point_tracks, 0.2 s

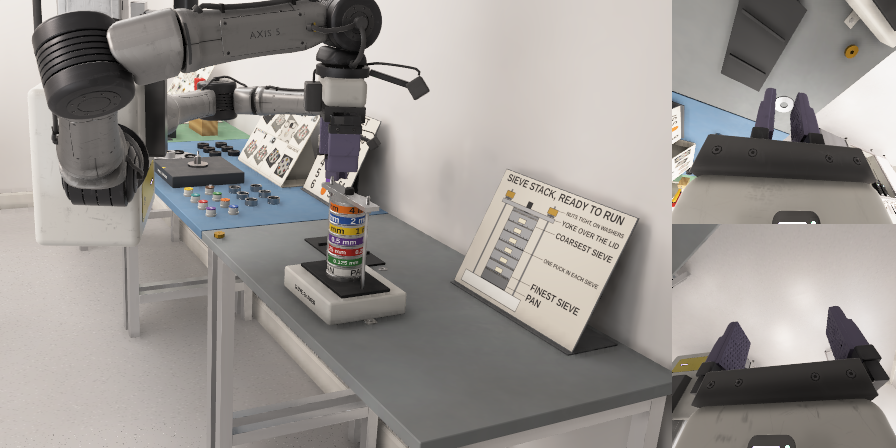R 3 -94 1097, -5 95 30, 12 30 -95, 94. L 1 -125 2049, -5 95 31, -66 20 -72, 21. Base. Camera 721, 5 -95 -30
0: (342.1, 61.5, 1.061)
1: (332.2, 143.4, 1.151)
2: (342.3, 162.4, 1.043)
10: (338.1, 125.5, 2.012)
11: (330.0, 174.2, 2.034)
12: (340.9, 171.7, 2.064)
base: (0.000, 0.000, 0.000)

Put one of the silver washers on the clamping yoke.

0: (342.1, 61.4, 1.061)
1: (332.2, 143.3, 1.151)
2: (342.3, 162.3, 1.043)
10: (338.4, 116.5, 1.960)
11: (332.0, 166.6, 1.983)
12: (339.5, 164.6, 2.008)
